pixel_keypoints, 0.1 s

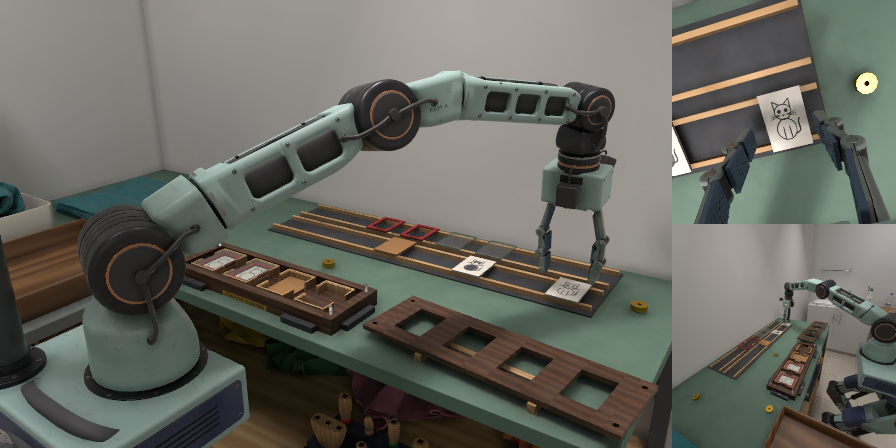R 403 72 1057, 8 91 42, 79 20 -58, 70. Base. Camera 512, -3 -94 -35

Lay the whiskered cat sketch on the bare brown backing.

R736466502706552502758570501
